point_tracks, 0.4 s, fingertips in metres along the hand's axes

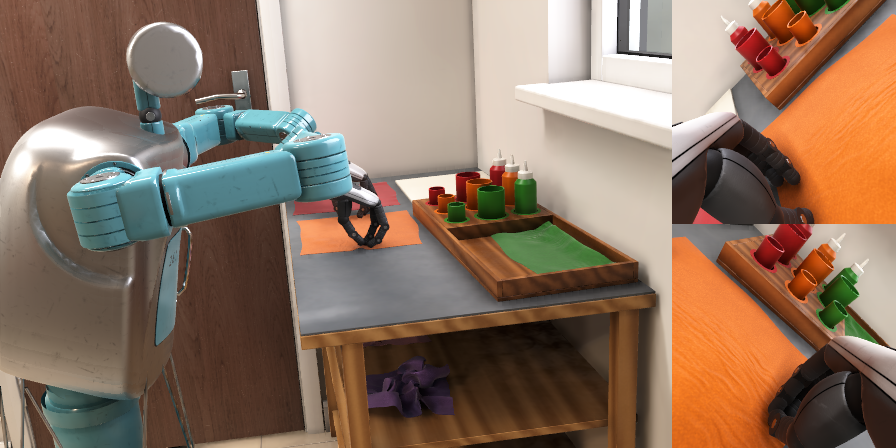R 52 34 1421, 9 96 28, 99 -11 4, 0, tips 15 44 119, 19 52 122, 4 61 122. L 38 -27 1621, 10 96 28, -99 11 -4, 29, tips 15 -22 124, 21 -61 126, 4 -72 125. Base. Camera 442, -9 -96 -28
0: (356.5, 180.4, 1.387)
1: (356.6, 240.9, 1.420)
2: (366.8, 239.8, 1.421)
3 thumb: (0.015, 0.044, 0.119)
4 index: (0.019, 0.052, 0.122)
5 middle: (0.004, 0.061, 0.122)
10: (347.1, 157.8, 1.588)
11: (341.2, 212.1, 1.620)
12: (363.0, 209.6, 1.622)
13 thumb: (0.015, -0.022, 0.124)
14 index: (0.021, -0.061, 0.126)
15 middle: (0.004, -0.072, 0.125)
base: (0.000, 0.000, 0.000)

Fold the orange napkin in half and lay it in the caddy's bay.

0: (357.0, 182.6, 1.389)
1: (356.6, 242.9, 1.422)
2: (366.7, 241.9, 1.423)
3 thumb: (0.018, 0.061, 0.111)
4 index: (0.019, 0.035, 0.115)
5 middle: (0.005, 0.055, 0.121)
10: (347.0, 160.3, 1.589)
11: (346.8, 213.7, 1.622)
12: (355.7, 212.8, 1.623)
13 thumb: (0.017, -0.044, 0.118)
14 index: (0.020, -0.049, 0.121)
15 middle: (0.004, -0.063, 0.124)
